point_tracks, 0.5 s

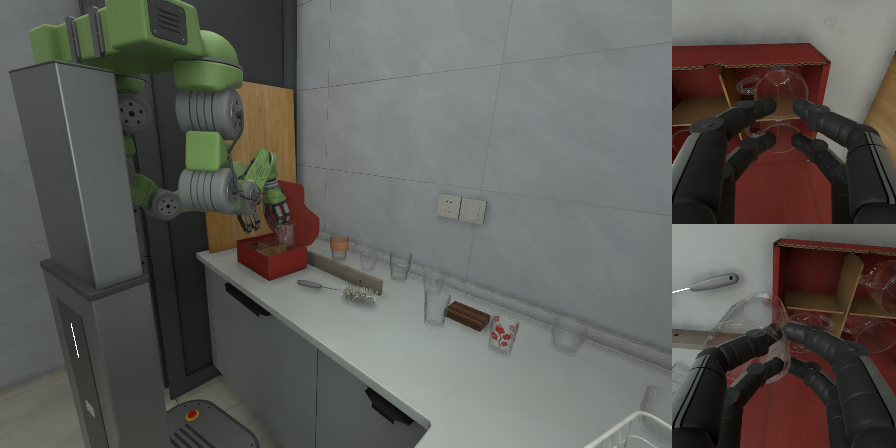R -224 -1 1210, 16 92 37, -76 -12 63, 0, tips 18 -8 145, 18 7 145, -18 7 145, -18 -8 146. L -373 19 1316, 4 88 47, -68 -32 66, 14, tips 18 15 147, 18 -15 147, -18 -15 147, -18 15 147. Base. Camera 554, 4 -96 -27
0: (271.8, 194.3, 1.166)
1: (280.5, 223.2, 1.204)
2: (277.2, 222.5, 1.217)
3: (0.018, -0.008, 0.145)
4: (0.018, 0.007, 0.145)
5: (-0.018, 0.007, 0.145)
6: (-0.018, -0.008, 0.146)
10: (244.1, 202.0, 1.260)
11: (247.3, 226.0, 1.327)
12: (251.1, 228.6, 1.305)
13: (0.018, 0.015, 0.147)
14: (0.018, -0.015, 0.147)
15: (-0.018, -0.015, 0.147)
16: (-0.018, 0.015, 0.147)
base: (0.000, 0.000, 0.000)

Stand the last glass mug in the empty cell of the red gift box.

0: (270.3, 193.8, 1.168)
1: (279.2, 222.6, 1.206)
2: (276.0, 222.0, 1.218)
3: (0.018, 0.017, 0.130)
4: (0.017, -0.025, 0.125)
5: (-0.019, -0.028, 0.123)
6: (-0.019, 0.028, 0.121)
10: (242.9, 202.0, 1.262)
11: (246.3, 226.0, 1.329)
12: (250.1, 228.5, 1.307)
16: (-0.018, 0.015, 0.146)
base: (-0.014, 0.099, -0.078)
